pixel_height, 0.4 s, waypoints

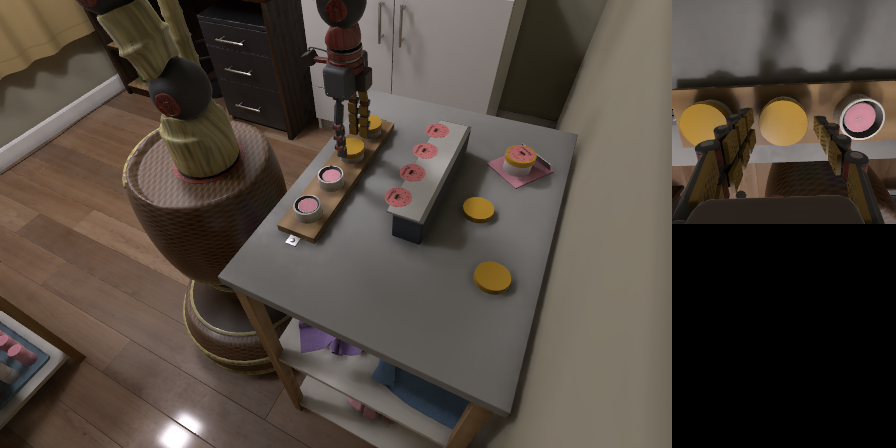R -8 536 696, 1 100 0, -47 0 -88, 68. Base. Camera 601, -6 76 65, 100 7 0

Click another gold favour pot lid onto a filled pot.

R378134102500500500505 B501500500
